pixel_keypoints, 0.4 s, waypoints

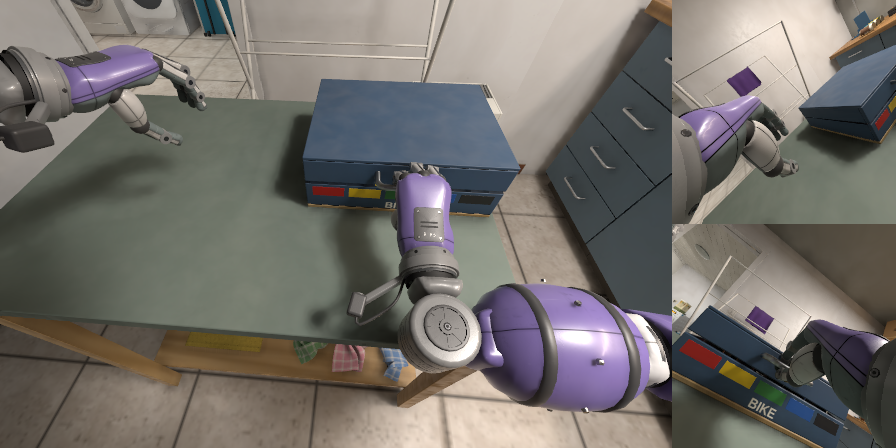R 100 -56 435, 5 -36 93, 3 -93 -37, 0, tips 16 42 124, 22 52 125, 5 50 124, -13 53 121. L -216 -150 409, 25 23 94, -47 88 -9, 44, tips 15 -17 125, 21 -76 125, 4 -76 126, -12 -77 121. Base. Head 5 52. Camera 396, 0 -62 -79

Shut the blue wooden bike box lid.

R579491511562462510564439507t501512496i498489495m500498499r501497498 L262243498t500500500i500500500m500500500r500501500 B500500500 E501500
